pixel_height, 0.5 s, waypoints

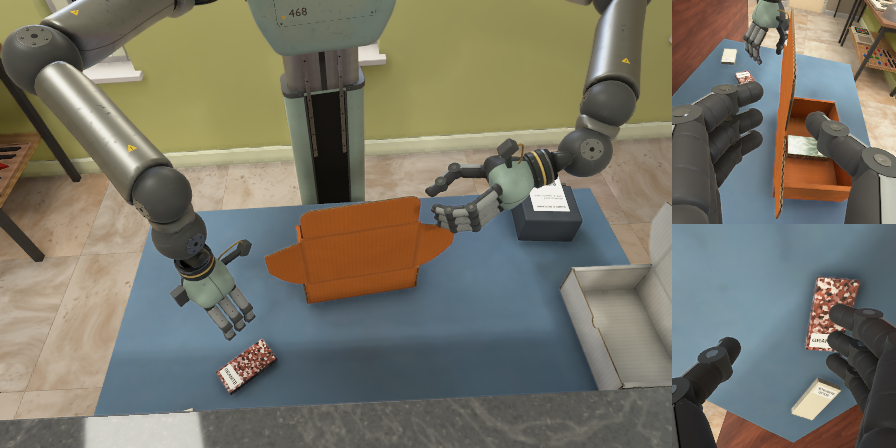R -253 742 418, 2 100 1, 74 -1 -67, 71, tips 0 -45 145, 23 43 147, 0 44 147, -23 44 147. L 143 574 516, -94 31 -12, -15 -7 99, 34, tips 0 27 145, 23 -25 147, 0 -25 146, -23 -25 147. Base. Camera 858, -4 77 64, 100 6 0

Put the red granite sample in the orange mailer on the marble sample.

R238338106499520501501t500500500i500500500m500500500r500500500 L440201284500500500499t500500500i500500500m500500500r500500500 B500500500
